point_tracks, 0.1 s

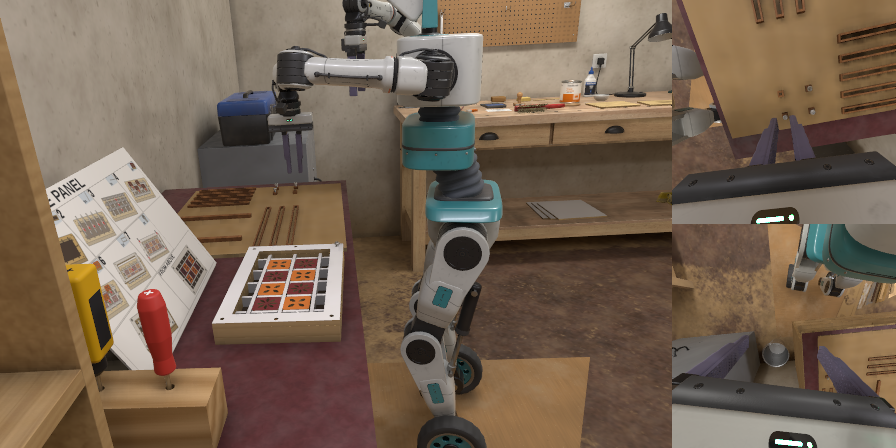R 71 -436 1637, 5 93 35, -23 35 -91, 128. L -126 -170 1546, 6 94 35, -100 4 5, 22. Base. Camera 450, -5 -94 -35
0: (355.4, 49.7, 1.595)
1: (360.9, 86.3, 1.704)
2: (352.2, 91.4, 1.570)
10: (290.5, 128.5, 1.505)
11: (287.2, 168.1, 1.548)
12: (300.8, 167.4, 1.545)
base: (0.000, 0.000, 0.000)

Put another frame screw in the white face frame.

0: (355.4, 49.6, 1.595)
1: (361.0, 86.3, 1.704)
2: (352.2, 91.3, 1.570)
10: (290.5, 131.7, 1.509)
11: (287.0, 170.9, 1.552)
12: (300.5, 170.3, 1.550)
